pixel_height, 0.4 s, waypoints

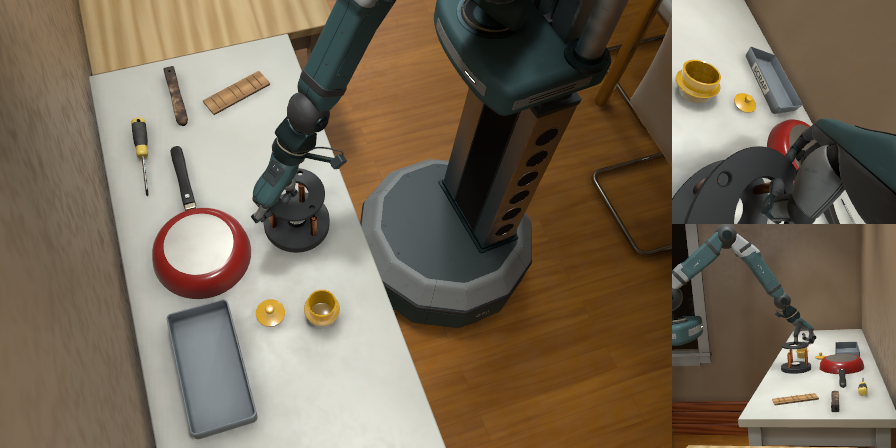R -98 1188 721, 2 99 11, -71 9 -70, 13, tips 18 27 108, 17 69 107, 5 40 64. Base. Camera 1293, 1 87 50, 100 -2 0

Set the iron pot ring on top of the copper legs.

R277211099500499499487t500515492i502488496m500500500 B500500500
